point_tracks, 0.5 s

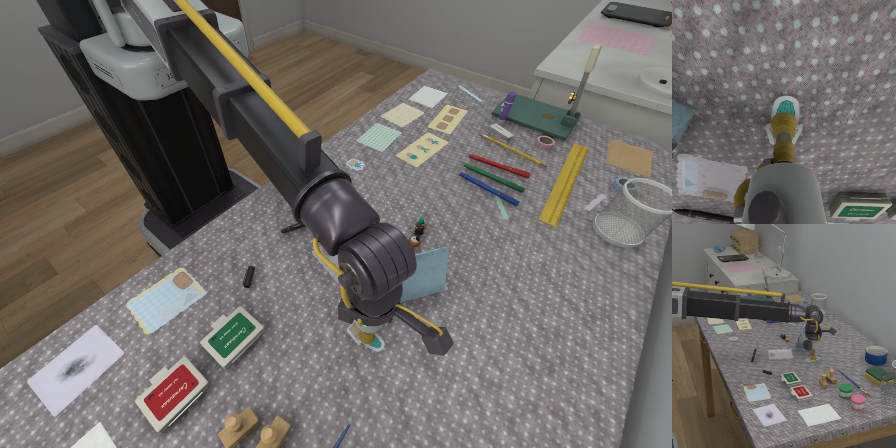R 47 169 499, 2 67 74, -36 70 -62, 0. Camera 490, 0 -65 -76
0: (371.1, 294.7, 0.410)
1: (368.2, 329.2, 0.505)
2: (364.1, 341.2, 0.493)

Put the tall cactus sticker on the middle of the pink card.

0: (368.0, 282.4, 0.403)
1: (368.8, 323.9, 0.494)
2: (364.7, 335.8, 0.481)
